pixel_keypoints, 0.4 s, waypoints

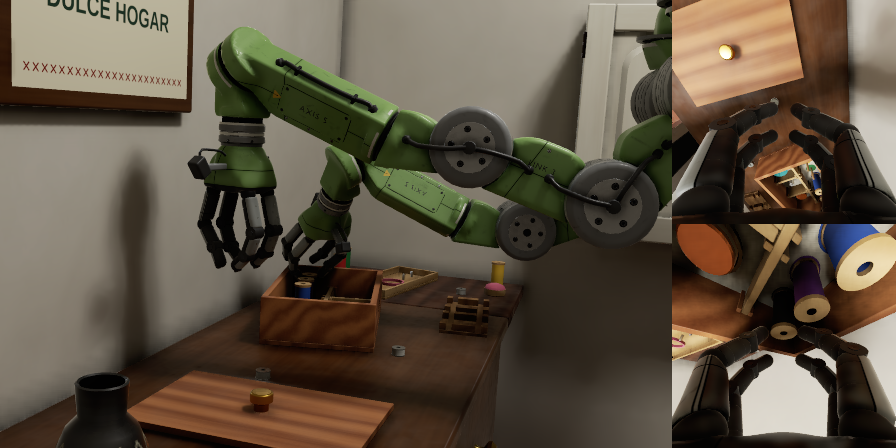R -54 77 1440, -32 73 61, -87 3 -49, 32, tips 19 -24 147, 18 24 147, -18 21 146, -18 -21 146. L -130 45 1020, -5 99 14, -82 -12 57, 13, tips 18 14 146, 18 -15 146, -18 -15 146, -18 14 147. Base. Camera 359, 5 -99 -14

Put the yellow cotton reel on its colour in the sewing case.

R500458504493527505466530503t500499500m500501501r500499501 L405414500394547498409551501t500499500i500500500m500500500r500500500 B500500500
